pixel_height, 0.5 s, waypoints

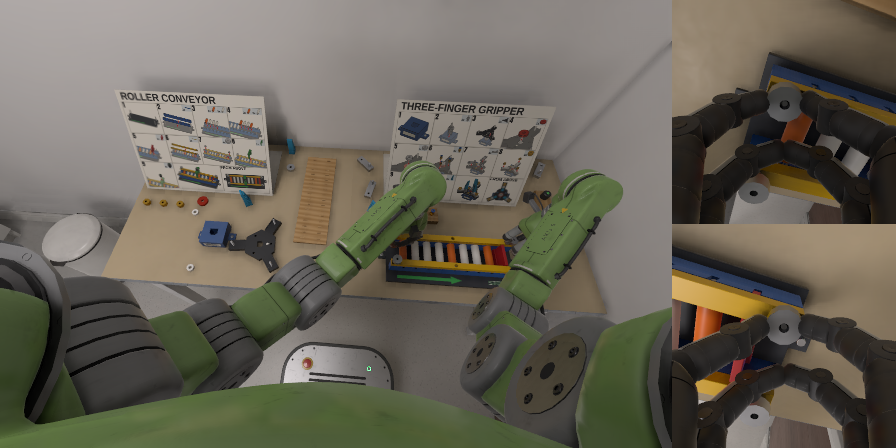R 490 722 318, 0 100 0, 97 0 25, 17, tips 19 -16 146, 18 17 146, -18 5 141, -18 -5 141. L 171 722 341, 0 100 0, 98 0 21, 17, tips 18 16 146, 18 -16 146, -18 -5 142, -18 5 141. Base. Camera 799, 0 88 47, 100 0 0

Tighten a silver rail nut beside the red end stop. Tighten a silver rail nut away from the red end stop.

R517244079500510500485t500517493i500476490m500485492r500516492 L397237076500509500485t500483493i500524489m500515492r500485492 B500500500
